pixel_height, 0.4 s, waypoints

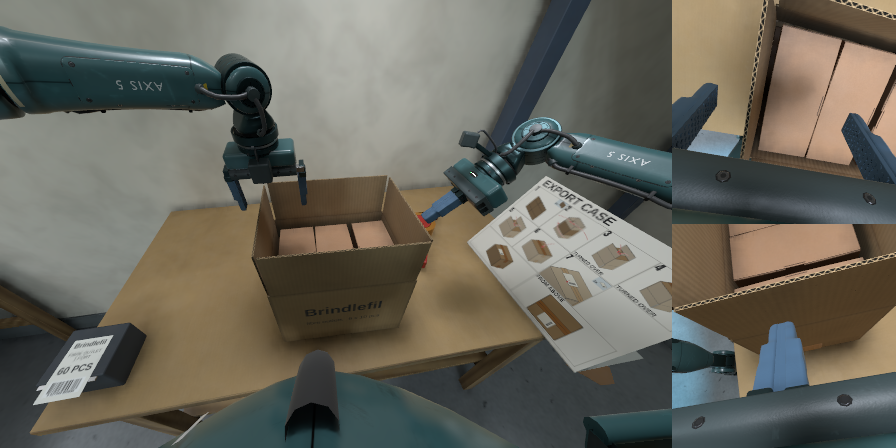R 194 293 362, -70 71 -9, -14 -1 99, 0. L -127 264 375, -1 99 13, 99 -1 14, 110. Base. Head -4 41. Camera 598, 0 66 75, 100 0 0

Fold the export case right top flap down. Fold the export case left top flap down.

R410219298500499500501 L283210308500499500500 B500500500
